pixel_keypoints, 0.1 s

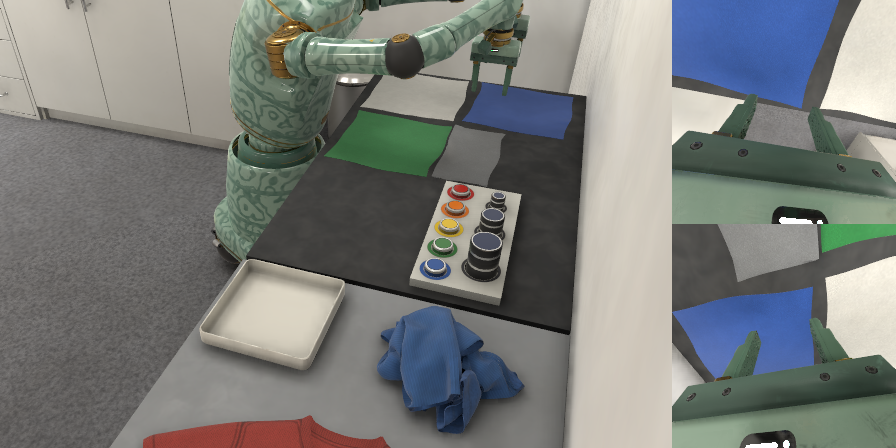R 386 -341 1566, 0 80 60, -94 -20 27, 64. L 448 -447 1700, 0 79 61, -94 -21 27, 67. Base. Camera 1553, 0 -79 -61

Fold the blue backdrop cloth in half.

R660228500 L671190500 B500500500
